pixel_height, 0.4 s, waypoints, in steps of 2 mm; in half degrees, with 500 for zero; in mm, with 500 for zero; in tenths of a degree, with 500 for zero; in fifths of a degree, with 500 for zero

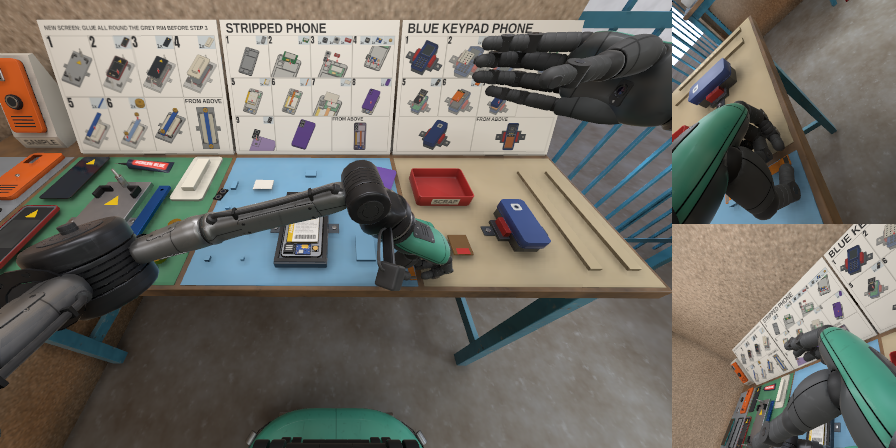R 178 83 278, -100 1 0, 1 10 100, 96, tips 15 -12 123, 21 106 124, 4 106 125, -13 107 122, -28 104 102. L 138 398 210, 0 100 0, -100 0 -3, 7, tips 17 -31 106, 18 -63 107, 6 -43 74, -10 -40 66, -22 -39 60. Base. Head 0 38. Camera 1219, 0 77 64, 100 0 0

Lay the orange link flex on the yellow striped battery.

R517060568t500500500 L412278408500499500499t500498500i500502500m500500500r500500499l501500500 B500500500
